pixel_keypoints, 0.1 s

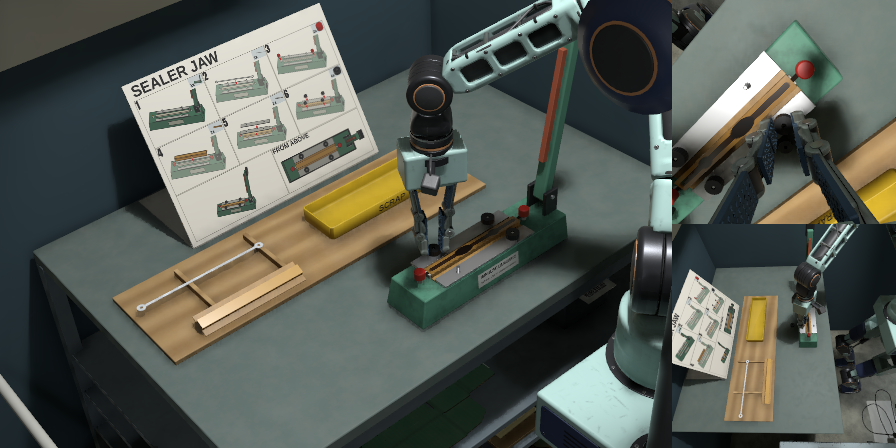R 153 24 1673, 7 78 62, -98 16 -9, 19. Base. Camera 1151, -8 -79 -61

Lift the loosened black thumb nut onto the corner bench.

R594425498606515498585520498 B500500500
